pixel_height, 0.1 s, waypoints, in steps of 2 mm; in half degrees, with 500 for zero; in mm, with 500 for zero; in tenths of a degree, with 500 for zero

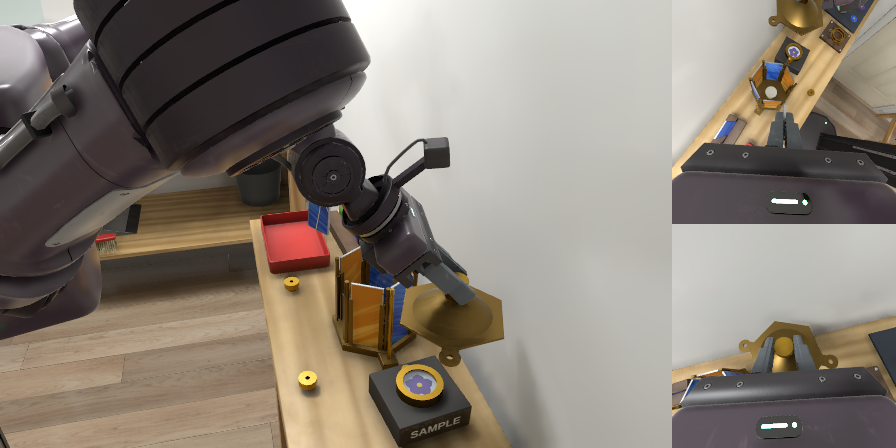R 133 380 498, 70 71 4, 5 0 -100, 27. L -24 342 723, 26 84 -47, -74 -13 -66, 2. Base. Camera 1449, 0 52 85, 100 1 0

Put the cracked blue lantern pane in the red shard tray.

R457281535500500500473 L313169543492476504498 B500500500
